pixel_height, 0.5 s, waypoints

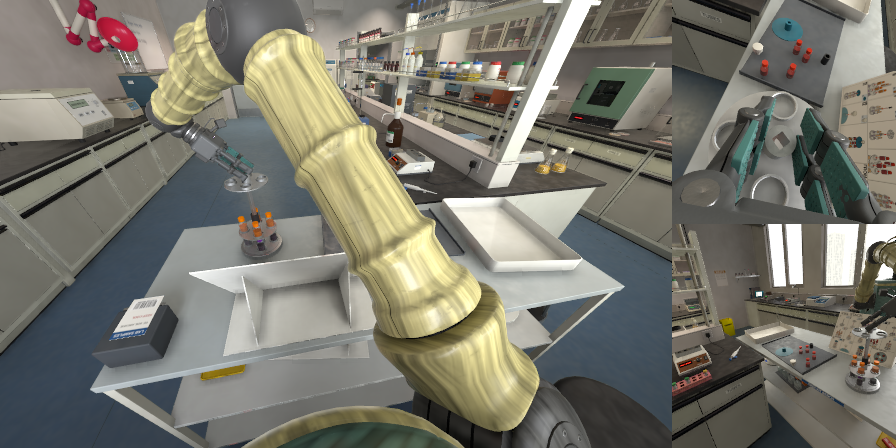R -295 282 687, 67 72 15, 22 0 -98, 29. Base. Head -37 36. Camera 608, 0 59 81, 100 0 0

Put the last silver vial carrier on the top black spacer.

R248187261500500500489 B500500500
